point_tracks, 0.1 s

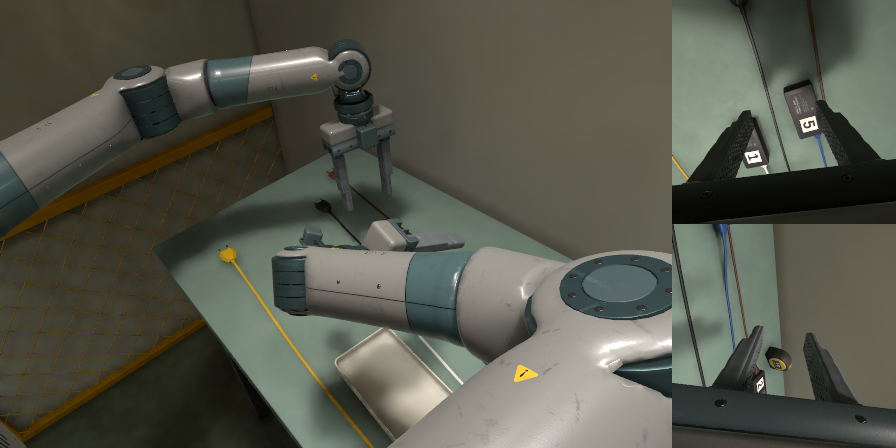R 165 49 682, 79 -6 61, 35 -77 -53, 51. L 63 -57 891, 17 80 57, 88 -38 27, 78. Camera 663, -11 -75 -65
0: (386.7, 264.5, 0.608)
1: (432.2, 271.7, 0.701)
2: (454.3, 237.7, 0.663)
10: (358.4, 139.7, 0.822)
11: (387.4, 185.6, 0.904)
12: (345.1, 203.2, 0.877)

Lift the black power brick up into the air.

0: (377.4, 274.8, 0.628)
1: (423.6, 272.7, 0.721)
2: (437.8, 236.7, 0.685)
10: (368.3, 147.7, 0.830)
11: (394.8, 190.7, 0.917)
12: (357.0, 211.6, 0.881)
